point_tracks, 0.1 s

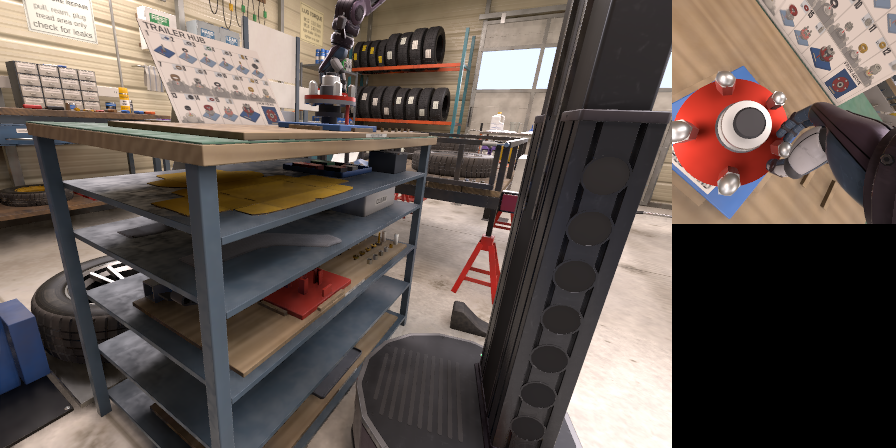R 1 -381 905, 30 94 14, -86 20 46, 32, tips 12 17 105, 20 61 105, 6 61 106, -8 34 55, -18 33 49. Base. Camera 891, 5 -95 -30
0: (322.6, 47.4, 0.888)
1: (343.1, 86.6, 0.894)
2: (327.6, 93.8, 0.917)
3: (0.012, 0.017, 0.105)
4: (0.020, 0.061, 0.105)
5: (0.006, 0.061, 0.106)
6: (-0.008, 0.034, 0.055)
7: (-0.018, 0.033, 0.049)
base: (0.000, 0.000, 0.000)

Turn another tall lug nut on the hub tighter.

0: (321.3, 45.3, 0.866)
1: (344.1, 86.9, 0.904)
2: (327.1, 93.2, 0.905)
3: (0.013, 0.017, 0.105)
4: (0.020, 0.060, 0.105)
6: (-0.008, 0.034, 0.054)
